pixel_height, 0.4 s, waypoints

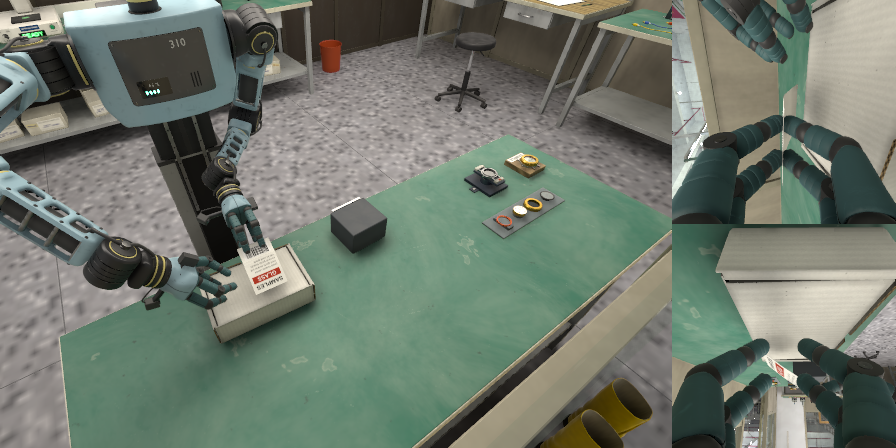R -247 624 447, 59 74 32, -48 1 87, 24, tips 19 -20 131, 19 20 131, -19 20 131, -19 -19 131. L -195 609 544, 47 33 -82, -16 94 28, 0, tips 18 5 130, 19 -6 130, -19 -6 131, -19 4 131. Base. Camera 752, -1 70 71, 100 1 0

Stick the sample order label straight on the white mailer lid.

R222284129500500500501t500500501i500500500m500500500r500500500 L244252142501503502500t500488493i500519489m500522488r500478487 B500500500
